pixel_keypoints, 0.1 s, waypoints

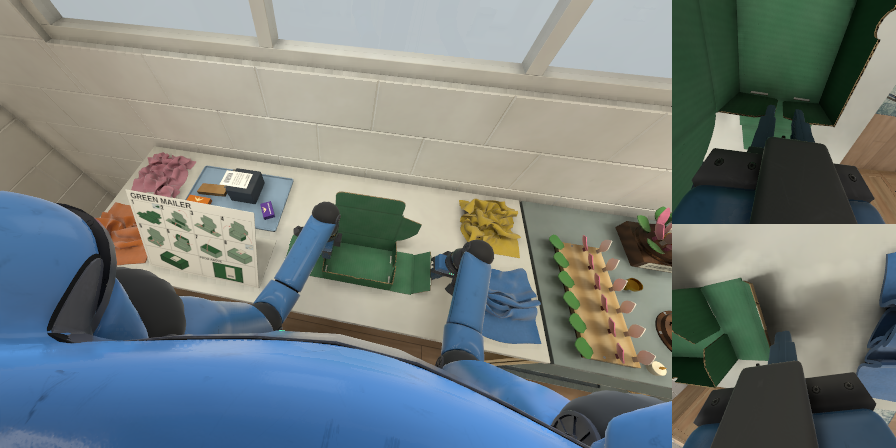R 329 176 897, -24 43 87, 95 29 12, 0. L -29 94 903, -1 53 85, -21 83 -52, 26. Base. Head 13 60. Camera 906, 0 -50 -86

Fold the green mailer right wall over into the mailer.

R610554492581568492597575495 L490515510488552505492530511 B500500500 E499500
